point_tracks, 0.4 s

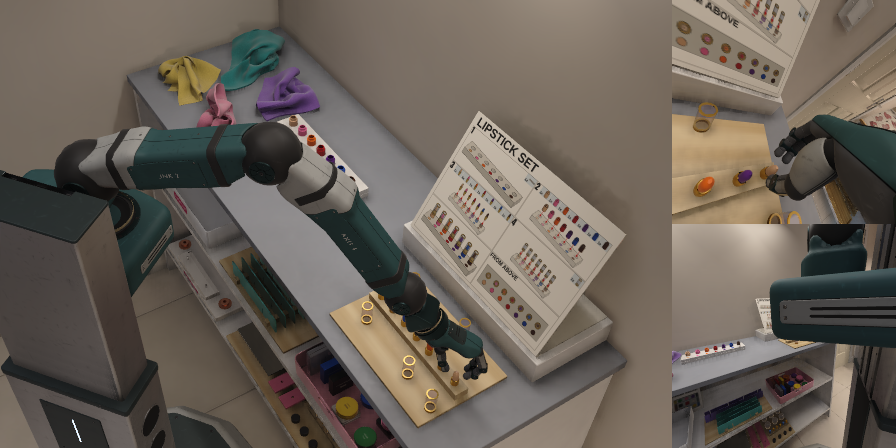R 230 275 1602, -2 70 71, 97 17 -15, 26, tips 15 26 124, 24 67 125, 7 68 125. Base. Camera 1401, 1 -70 -71
0: (463.9, 328.7, 1.516)
1: (443.8, 365.0, 1.605)
2: (467.9, 369.8, 1.598)
3: (0.015, 0.026, 0.124)
4: (0.024, 0.067, 0.125)
5: (0.007, 0.068, 0.125)
base: (0.000, 0.000, 0.000)

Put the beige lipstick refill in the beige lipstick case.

0: (462.1, 338.7, 1.537)
1: (442.5, 373.9, 1.626)
2: (466.3, 378.6, 1.619)
5: (0.007, 0.067, 0.125)
